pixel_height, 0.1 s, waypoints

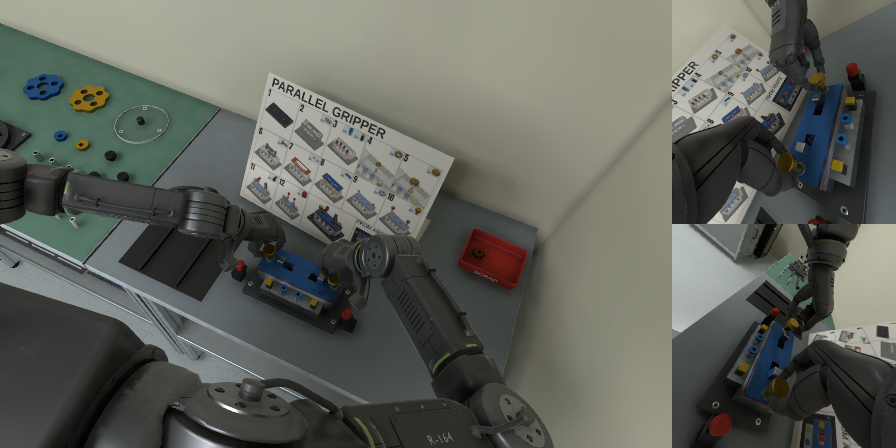R 40 777 376, 3 100 -2, -80 3 60, 11, tips 12 23 104, 14 55 105, 6 37 55, -9 34 50, -17 33 46. L -91 778 434, -1 100 0, -88 -1 -47, 11, tips 12 -24 104, 12 -57 106, 6 -37 55, -8 -34 50, -18 -33 45. Base. Camera 876, 5 84 54, 100 -6 0

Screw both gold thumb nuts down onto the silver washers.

R333277100503594502489t503514496i501487496m500500499r500501498l500500498 L268249098499593500489t503488497i503519494m500499498r499499498l500499498 B500500500
